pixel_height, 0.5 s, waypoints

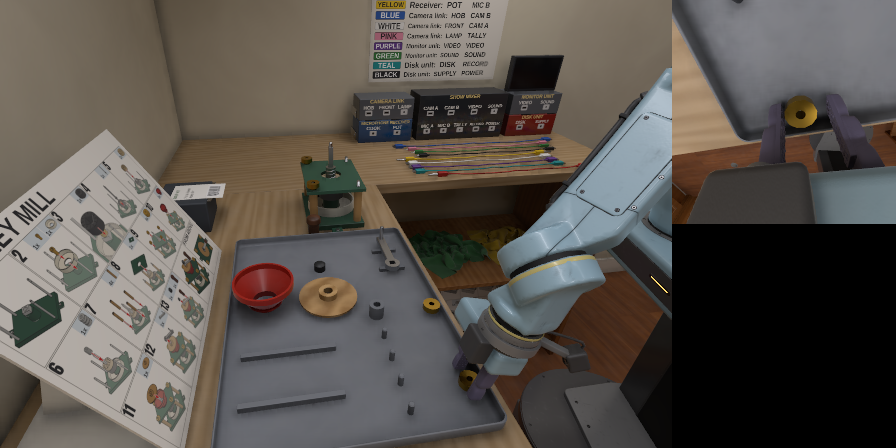R 182 430 320, -23 97 -3, -13 0 99, 37. Camera 451, 0 50 86, 100 0 0

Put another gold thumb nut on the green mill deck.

R474386021500500500486
